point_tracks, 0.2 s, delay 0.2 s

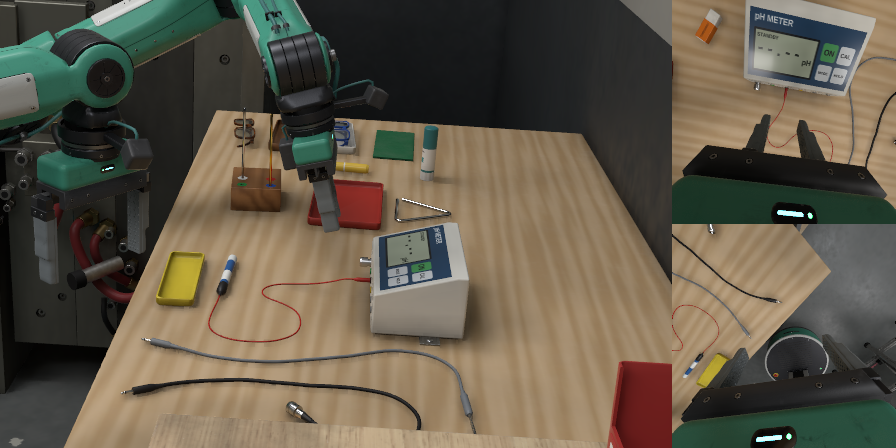R -263 34 1221, -6 93 37, -63 25 -73, 110. L -7 -11 1483, 20 91 35, -3 37 -93, 40. Camera 659, 6 -93 -37
0: (91.3, 149.8, 1.176)
1: (138.7, 238.7, 1.269)
2: (44.5, 271.3, 1.173)
10: (310.8, 129.1, 1.441)
11: (329.2, 222.8, 1.456)
12: (330.7, 206.6, 1.511)

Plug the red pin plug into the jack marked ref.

0: (91.8, 149.8, 1.177)
1: (139.2, 238.7, 1.269)
2: (45.1, 271.4, 1.173)
10: (304.2, 118.0, 1.436)
11: (322.5, 212.1, 1.450)
12: (324.2, 196.2, 1.506)
